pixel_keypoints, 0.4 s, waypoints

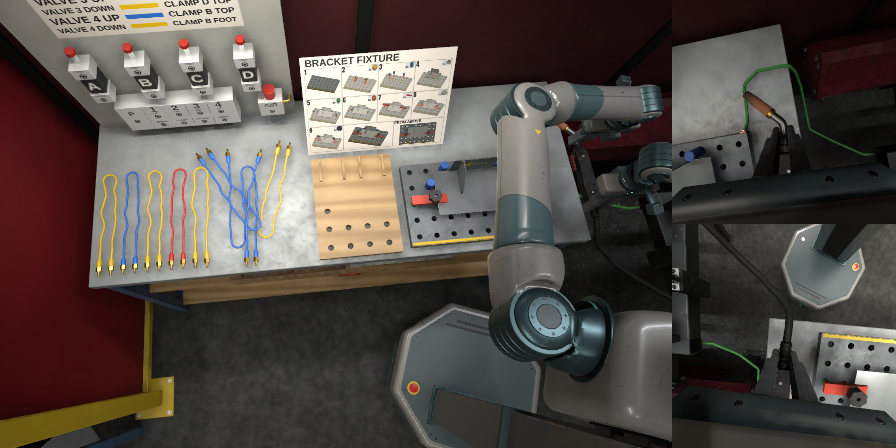R 700 -46 1178, 1 34 94, -100 4 -1, 19. L 689 -242 1239, -3 12 99, 100 -5 4, 14. Base. Camera 1199, 2 -29 -96

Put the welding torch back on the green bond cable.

R765466565745488560738489560 L750375557728391551722391552 B500500500
